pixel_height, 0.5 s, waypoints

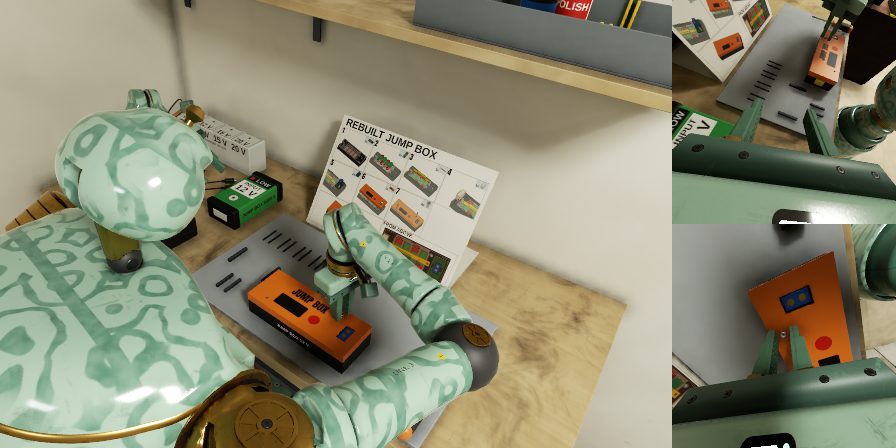R 48 723 654, 1 100 0, -74 0 -67, 16. L -256 602 950, 73 58 -36, -44 0 -90, 54. Base. Camera 804, 3 61 79, 100 -5 0

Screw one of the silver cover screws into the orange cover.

R341310081499383501500 L210172201 B500500500
